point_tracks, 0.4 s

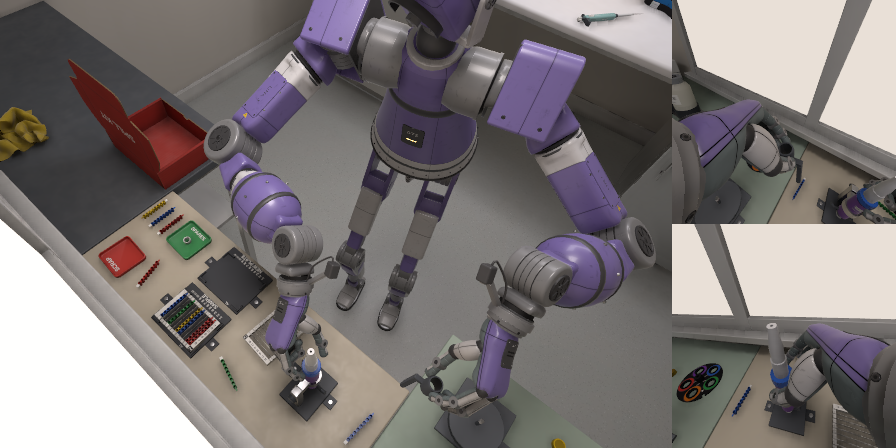R -46 254 757, 43 79 43, -68 60 -42, 27, tips 15 18 124, 15 75 125, 6 43 74, -10 40 66. L 154 245 635, -68 46 57, -10 -83 55, 20, tips 15 -29 124, 21 -65 125, 5 -65 125, -12 -60 122. Base. Camera 1737, 4 -55 -83
0: (277.7, 316.6, 0.705)
1: (318.8, 352.8, 0.767)
2: (300.8, 371.7, 0.747)
3: (0.015, 0.018, 0.124)
4: (0.015, 0.075, 0.125)
5: (0.006, 0.043, 0.074)
6: (-0.010, 0.040, 0.066)
10: (507.1, 361.7, 0.567)
11: (432.2, 369.4, 0.646)
12: (438.4, 396.8, 0.624)
13: (0.015, -0.029, 0.124)
14: (0.021, -0.065, 0.125)
15: (0.005, -0.065, 0.125)
16: (-0.012, -0.060, 0.122)
base: (0.000, 0.000, 0.000)

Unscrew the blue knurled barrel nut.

0: (307.8, 304.1, 0.719)
1: (322.8, 362.0, 0.757)
2: (297.8, 363.7, 0.753)
3: (0.015, 0.019, 0.124)
10: (507.3, 361.9, 0.567)
11: (433.5, 374.5, 0.642)
12: (437.4, 391.6, 0.628)
13: (0.016, -0.040, 0.122)
14: (0.020, -0.057, 0.123)
15: (0.005, -0.062, 0.125)
